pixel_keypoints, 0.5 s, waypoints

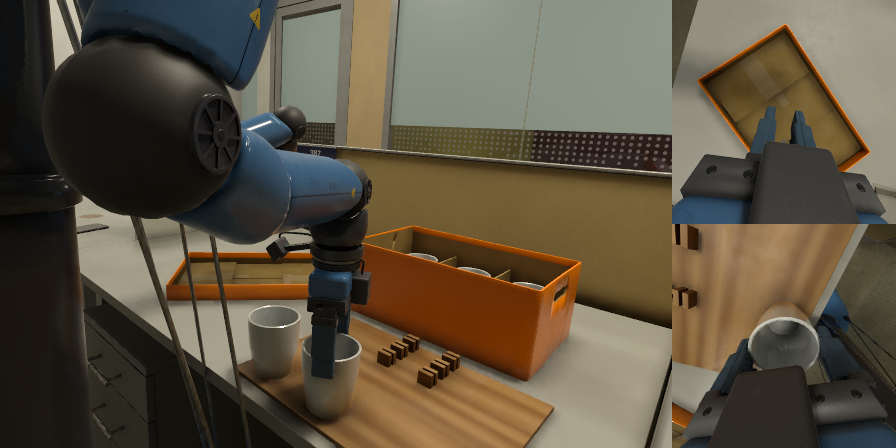R -6 174 583, -5 98 21, -22 19 -96, 81. L -202 -50 1034, -45 76 47, 59 -14 80, 22. Base. Camera 387, 5 -98 -21

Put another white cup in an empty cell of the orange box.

R501547499503652492488698508 L435407500 B500500500
